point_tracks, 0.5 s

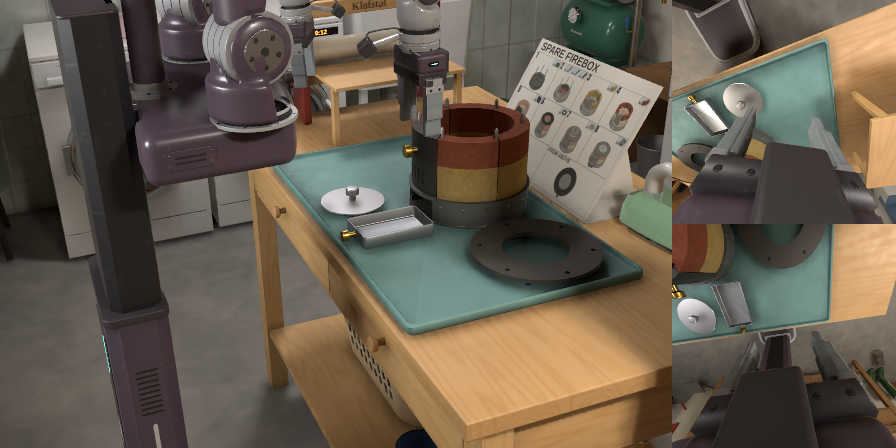R 139 -172 1429, 5 89 45, 37 40 -84, 76. L -67 -320 1859, 11 89 44, 16 -45 88, 76. Base. Camera 792, -4 -89 -45
0: (418.4, 48.2, 1.375)
1: (405.9, 110.9, 1.469)
2: (432.2, 128.2, 1.389)
10: (296.7, 19.8, 1.806)
11: (308.4, 68.4, 1.901)
12: (299.7, 81.9, 1.817)
base: (0.000, 0.000, 0.000)

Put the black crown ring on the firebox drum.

0: (470.6, 48.0, 1.366)
1: (455.8, 110.7, 1.461)
2: (490.1, 126.9, 1.384)
10: (341.2, 28.1, 1.725)
11: (355.6, 79.6, 1.814)
12: (331.5, 92.5, 1.741)
